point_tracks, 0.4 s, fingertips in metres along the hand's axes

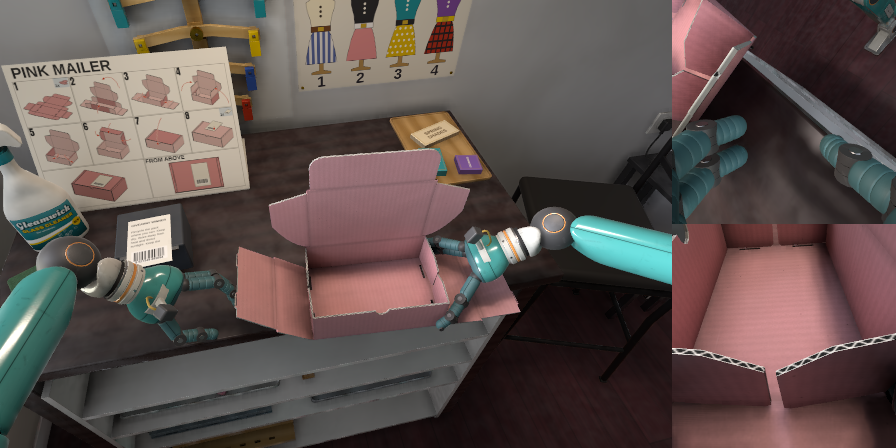R 167 107 762, -85 43 32, -13 -75 65, 126, tips 0 -89 137, 12 78 143, -12 77 145. L -191 152 679, 67 43 61, -52 86 -3, 50, tips 0 34 146, 12 -34 147, -12 -33 147. Base. Camera 662, 1 -66 -75
0: (487.3, 254.6, 0.724)
1: (436.4, 315.6, 0.715)
2: (415.0, 249.5, 0.810)
3 thumb: (0.000, -0.089, 0.137)
4 index: (0.012, 0.078, 0.143)
5 middle: (-0.012, 0.077, 0.145)
10: (151.2, 290.9, 0.607)
11: (208.3, 332.8, 0.678)
12: (230.6, 296.3, 0.680)
13 thumb: (0.000, 0.034, 0.146)
14 index: (0.012, -0.034, 0.147)
15 middle: (-0.012, -0.033, 0.147)
base: (0.000, 0.000, 0.000)

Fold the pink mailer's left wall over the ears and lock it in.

0: (486.8, 255.2, 0.725)
1: (436.1, 316.3, 0.715)
2: (414.7, 250.5, 0.812)
3 thumb: (0.000, -0.080, 0.142)
4 index: (0.012, 0.074, 0.146)
5 middle: (-0.012, 0.072, 0.147)
10: (161.4, 278.4, 0.580)
11: (219.0, 322.8, 0.654)
12: (242.8, 285.8, 0.654)
14 index: (0.012, -0.033, 0.146)
15 middle: (-0.012, -0.034, 0.146)
